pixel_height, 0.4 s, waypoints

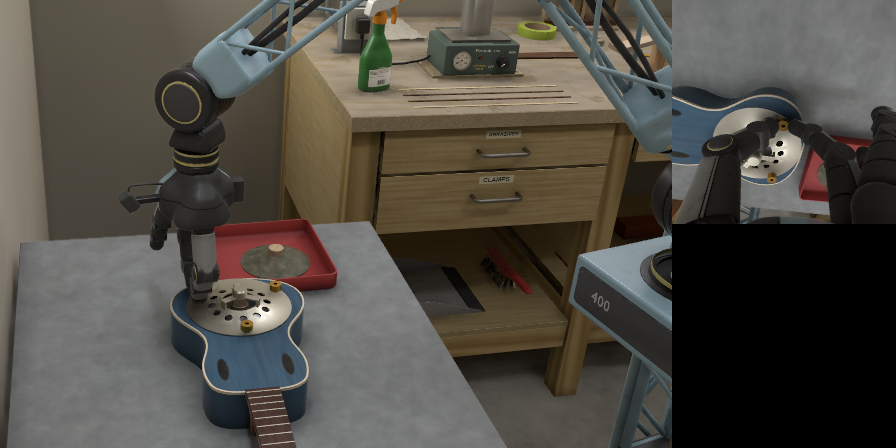R -151 697 1136, -1 100 -1, -36 0 93, 11, tips 0 -19 176, 30 115 164, 0 15 177, -30 115 164. Camera 780, 3 46 89, 100 -7 0

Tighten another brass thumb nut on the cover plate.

R195281081500545500489t500505498i500487508m500492497r500487508
